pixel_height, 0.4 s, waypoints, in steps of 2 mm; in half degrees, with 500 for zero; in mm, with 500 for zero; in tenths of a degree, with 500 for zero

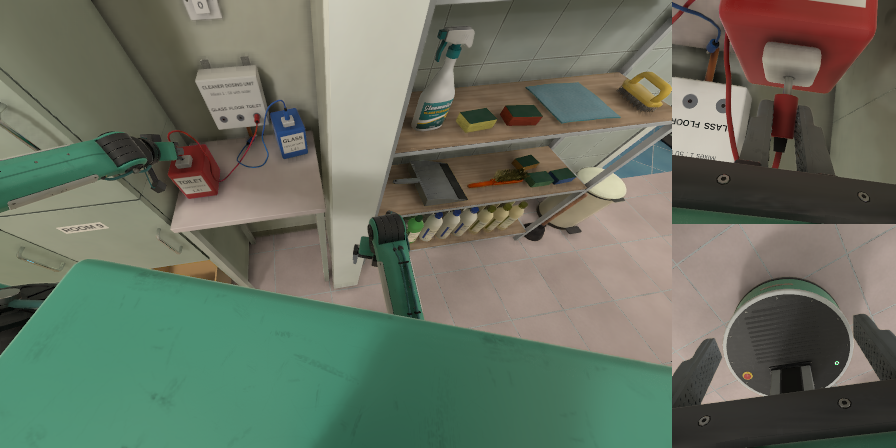R 122 696 283, 0 100 0, 98 0 -18, 110. L -498 508 574, -6 65 76, -100 0 -8, 18. Base. Camera 1576, 0 85 52, 100 0 0

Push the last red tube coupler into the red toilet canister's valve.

R374262440500500500500 L176154527499500501482
